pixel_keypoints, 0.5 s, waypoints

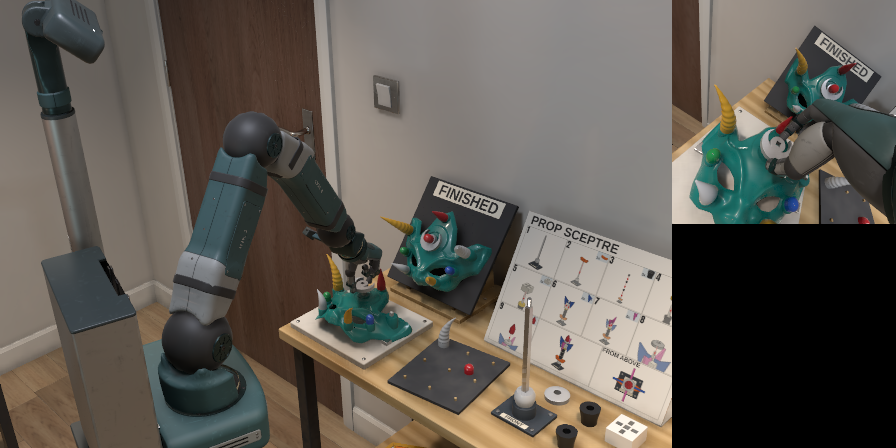R 57 131 1944, -7 81 58, 73 -35 59, 21, tips 15 21 124, 15 72 125, 7 44 68. Base. Camera 1906, -6 -89 -46

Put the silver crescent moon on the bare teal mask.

R529527502521595505529588500t500505499i501495499m500500500 B500500500
